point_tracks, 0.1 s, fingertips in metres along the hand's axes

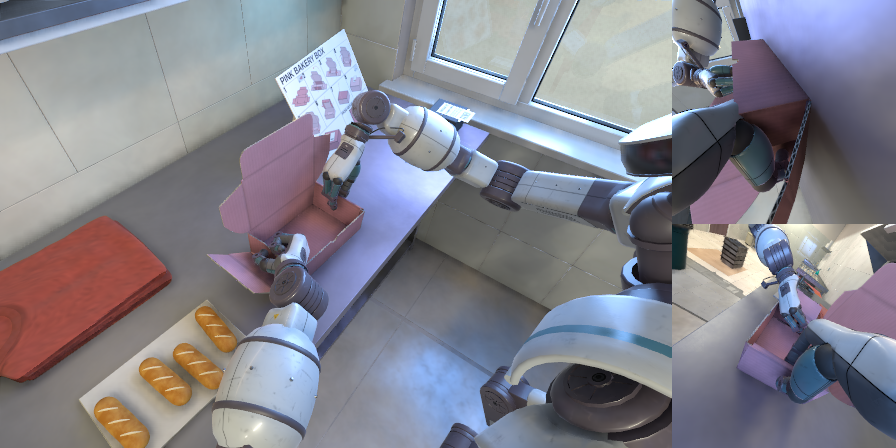R 3 -61 992, -12 74 66, -62 46 -63, 0, tips 22 46 151, 24 74 154, 9 56 78. L -172 57 889, -79 -12 60, -55 56 -62, 0, tips 24 -45 133, 29 -64 135, 9 -56 78. Camera 738, 4 -68 -73
0: (342.4, 161.9, 0.912)
1: (338.5, 198.6, 0.998)
2: (333.9, 201.8, 0.985)
3 thumb: (0.022, 0.046, 0.151)
4 index: (0.024, 0.074, 0.154)
5 middle: (0.009, 0.056, 0.078)
10: (299.9, 255.5, 0.817)
11: (260.1, 249.6, 0.883)
12: (265.7, 244.6, 0.895)
13 thumb: (0.024, -0.045, 0.133)
14 index: (0.029, -0.064, 0.135)
15 middle: (0.009, -0.056, 0.078)

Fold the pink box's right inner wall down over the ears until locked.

0: (342.0, 162.4, 0.916)
1: (337.7, 199.4, 1.000)
2: (333.1, 202.5, 0.987)
3 thumb: (0.025, 0.065, 0.144)
4 index: (0.028, 0.050, 0.144)
5 middle: (0.009, 0.056, 0.079)
10: (298.9, 260.7, 0.828)
11: (259.0, 251.6, 0.891)
12: (264.6, 246.6, 0.903)
13 thumb: (0.026, -0.056, 0.128)
14 index: (0.030, -0.054, 0.129)
